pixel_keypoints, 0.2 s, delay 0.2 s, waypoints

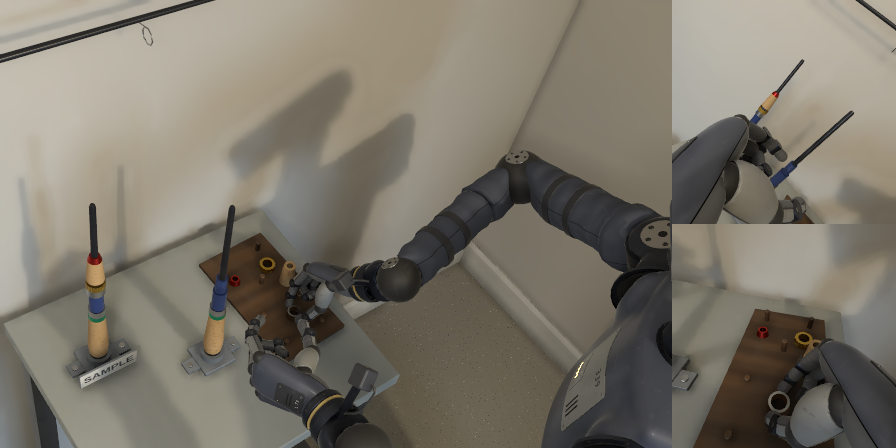R -71 150 1557, -57 69 44, -50 -72 49, 11, tips 15 28 124, 15 64 125, 6 44 73, -10 40 66, -21 39 59. L -73 137 1193, -3 -58 82, 98 12 13, 27, tips 15 -18 125, 15 -76 125, 6 -43 74, -10 -40 66, -21 -39 60. Camera 1303, 18 -63 -75

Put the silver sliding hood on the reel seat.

R499545489463621491458608487t500505499i500495499m500500495r500500496l500501496 L443747500460653500430647500t500500500i500499500m500500500r500500500l501499499
